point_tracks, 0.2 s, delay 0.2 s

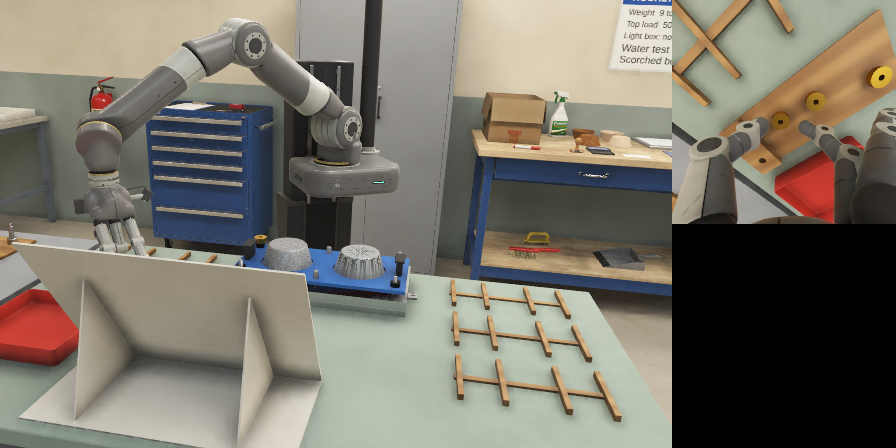R -500 82 1218, -1 95 30, 64 24 -73, 40, tips 0 -32 176, 30 121 160, 0 31 178, -30 120 161. Base. Camera 549, 4 -95 -32
0: (106.7, 208.1, 1.182)
1: (108.3, 255.8, 1.239)
2: (117.4, 263.3, 1.196)
3: (0.000, -0.032, 0.176)
4: (0.030, 0.121, 0.160)
5: (0.000, 0.031, 0.178)
6: (-0.030, 0.120, 0.161)
base: (0.000, 0.000, 0.000)

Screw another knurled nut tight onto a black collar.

0: (102.7, 212.0, 1.182)
1: (103.0, 259.8, 1.238)
2: (114.3, 266.9, 1.197)
3: (0.000, -0.033, 0.176)
4: (0.030, 0.125, 0.157)
5: (0.000, 0.030, 0.178)
6: (-0.030, 0.125, 0.156)
